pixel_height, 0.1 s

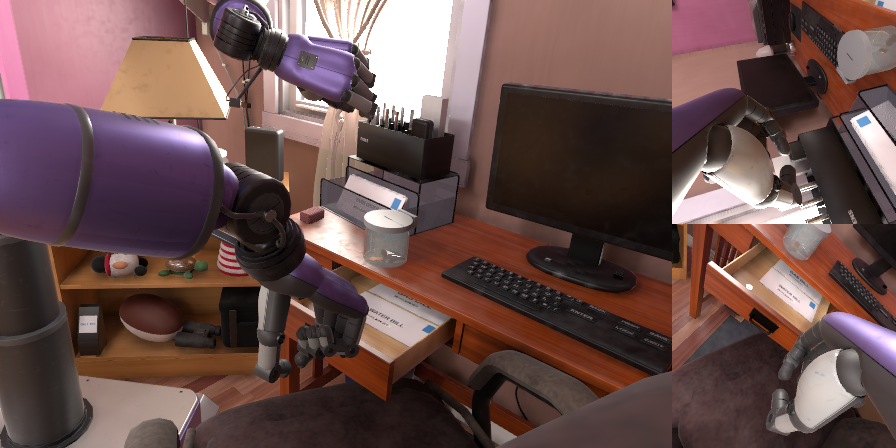R -45 529 632, -10 99 -13, 69 17 71, 6, tips 29 59 196, 35 105 198, 8 76 130, -17 70 115, -37 69 104. L 66 206 1217, 55 48 68, -78 3 62, 6, tips 29 -59 196, 37 -106 198, 3 -76 130, -18 -70 116, -37 -69 104. Camera 622, 2 39 92, 100 -4 0

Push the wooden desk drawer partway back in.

R292362110500500504499t500500500i499500500m501500500r500501500l500500500 L358108415500500500499i500500500m501500500r500500500l500500500
